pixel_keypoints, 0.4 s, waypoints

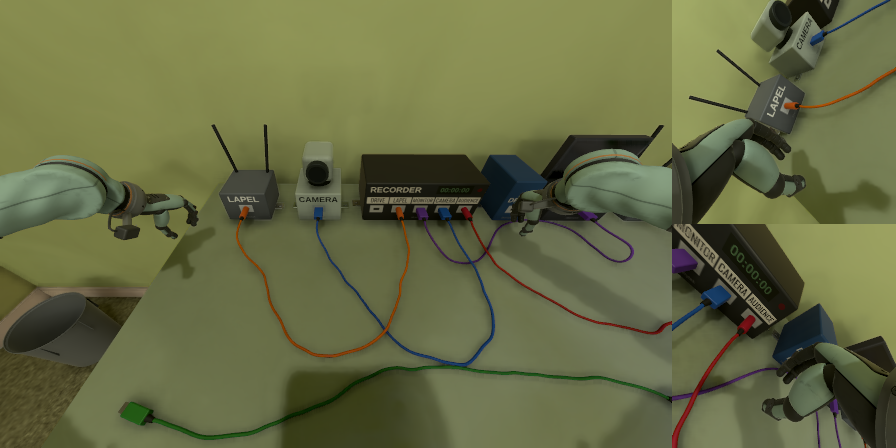R 426 2 517, 13 74 66, 24 -67 70, 32, tips 13 17 105, 18 62 105, 3 61 105. L -348 9 510, -12 66 74, -44 63 -64, 33, tips 12 -16 104, 17 -62 106, 3 -62 105. Base. Head 0 32. Camera 447, 0 -72 -70

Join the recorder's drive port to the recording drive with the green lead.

R722434510696513506694493500t500500500i500500500m500501500 L317447503331523493352496506t500500500i500500500m500500500 B500500500
